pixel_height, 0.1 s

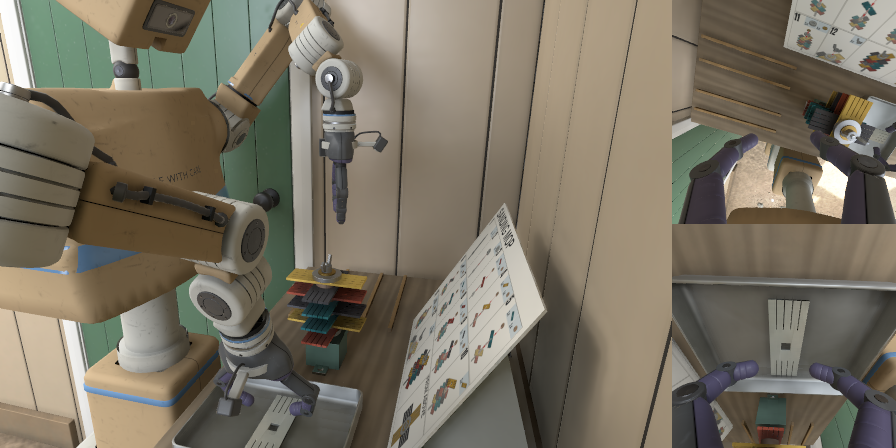R -87 420 511, 10 94 33, -96 1 27, 53, tips 0 -35 133, 0 34 133. L 6 222 813, 0 100 0, 9 0 -100, 60, tips 0 39 146, 0 -38 147. Base. Camera 465, 0 29 96, 100 0 0

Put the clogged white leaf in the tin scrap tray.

R268384092500500500501t500500500i500500500 L338209243500500500501t500501500i500499500 B500500500
